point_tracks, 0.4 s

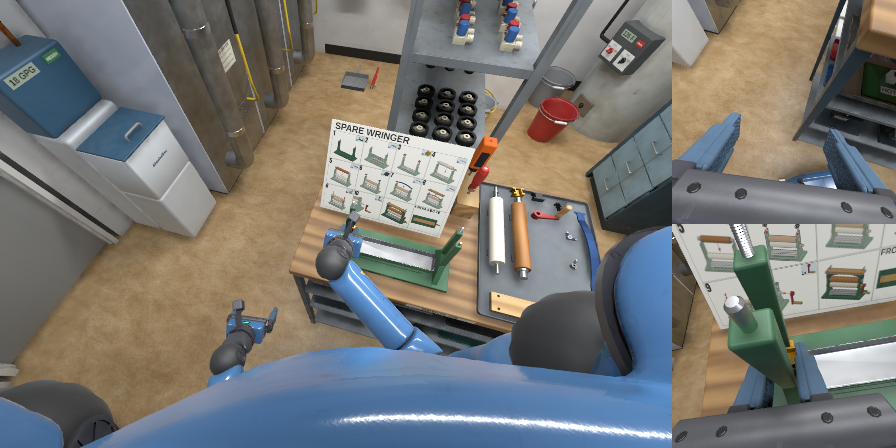R 40 22 819, 21 -29 93, 96 24 -15, 27. L -239 264 843, 2 -20 98, 99 14 1, 94. Base. Camera 1683, 0 -51 -86
0: (340.6, 245.1, 0.707)
1: (340.9, 228.5, 0.823)
2: (356.2, 232.4, 0.816)
10: (243.0, 332.8, 0.725)
11: (275.2, 312.1, 0.843)
12: (238.1, 307.1, 0.843)
base: (0.000, 0.000, 0.000)

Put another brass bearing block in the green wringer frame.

0: (340.1, 245.7, 0.707)
1: (338.0, 228.5, 0.824)
2: (358.2, 233.6, 0.815)
10: (242.9, 332.6, 0.726)
11: (275.2, 312.1, 0.844)
12: (238.1, 307.0, 0.843)
